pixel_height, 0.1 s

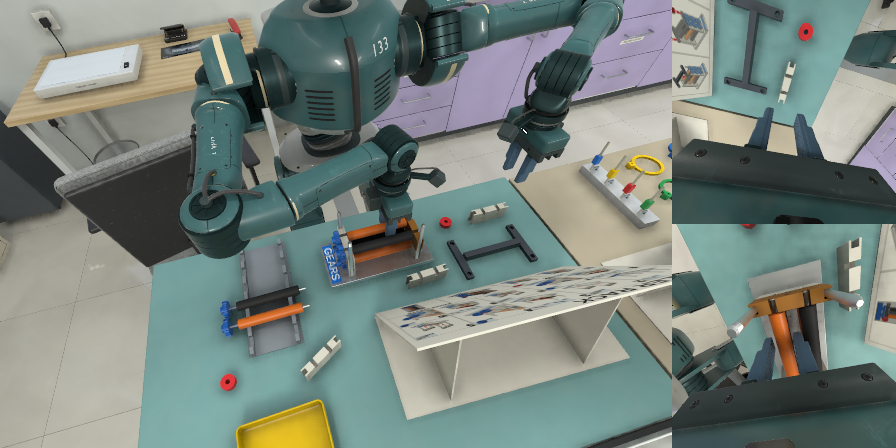R 69 577 428, 0 100 0, 26 0 -97, 27. L 337 509 503, 0 100 -1, -30 1 96, 30. Base. Camera 661, -6 80 60, 100 7 0

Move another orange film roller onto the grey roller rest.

R386224081500500500488 L514169152 B500500500
